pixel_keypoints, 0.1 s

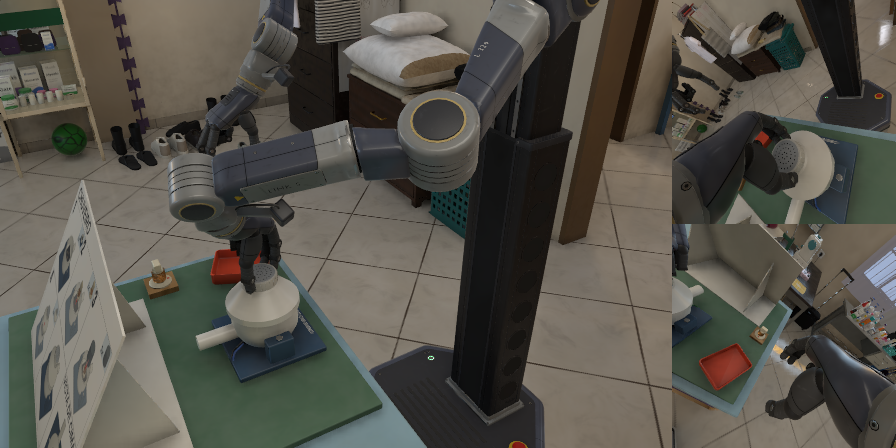R -201 -128 1092, 4 86 51, -88 27 -39, 68, tips 15 6 124, 24 88 126, 6 88 125, -10 40 66, -21 39 59. L -119 78 880, 4 86 51, -28 50 -82, 47, tips 11 -13 124, 25 -74 125, 6 -76 125, -10 -40 62, -21 -39 56. Base. Camera 666, -3 -86 -52

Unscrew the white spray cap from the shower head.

R390314500418395499378409501t500500500i500500500m500500500r500501500l500500500 L416472500422585506427557495t509458487i497523494m500523492r500500497l500500499 B500500500
